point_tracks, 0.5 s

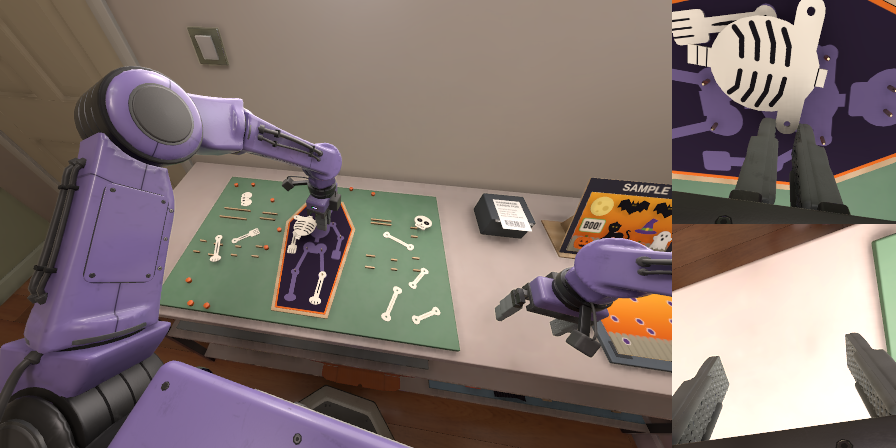R 390 194 502, 0 64 77, -96 -22 18, 94. L -35 -3 712, -1 65 76, 36 -71 61, 16. Base. Head 16 50. Camera 1409, 0 -64 -77
0: (570.9, 294.0, 0.410)
1: (559.3, 327.0, 0.492)
2: (497.3, 310.9, 0.513)
10: (321.2, 190.5, 0.621)
11: (325.0, 217.7, 0.723)
12: (320.2, 226.4, 0.701)
base: (0.000, 0.000, 0.000)
head: (0.286, 0.877)

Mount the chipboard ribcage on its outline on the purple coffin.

0: (571.0, 294.1, 0.410)
1: (559.2, 327.1, 0.492)
2: (497.3, 311.0, 0.512)
10: (336.1, 187.2, 0.652)
11: (336.3, 215.1, 0.749)
12: (335.3, 220.1, 0.737)
